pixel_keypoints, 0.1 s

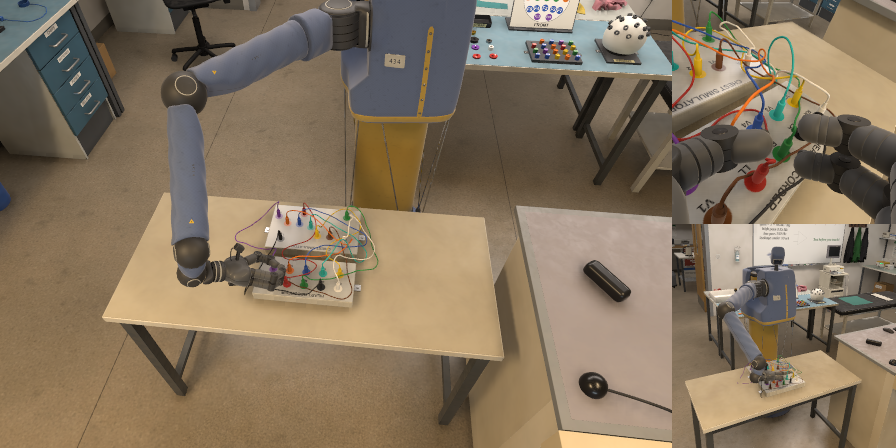R -168 133 1338, 85 0 53, 46 48 -74, 16, tips 0 -20 159, 15 19 160, -15 19 160. Base. Camera 1249, 0 -64 -77

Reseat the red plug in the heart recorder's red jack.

R408554483440559496447565489t500499500i500500500m500500500 B500500500
